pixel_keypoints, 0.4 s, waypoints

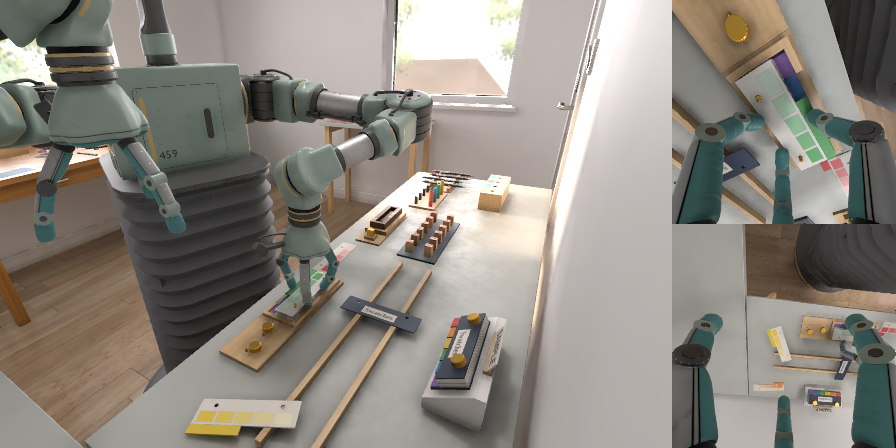R -260 -15 447, 3 90 43, 81 -27 52, 142, tips 0 -82 147, 71 41 147, -71 41 147. L -56 128 721, 1 90 44, -86 -22 46, 53, tips 0 39 147, 26 -18 145, -27 -18 145. Base. Camera 460, -3 -90 -43

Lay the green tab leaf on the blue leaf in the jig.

L469518504460590499484603508t500492498i496506498m504506498 B500500500
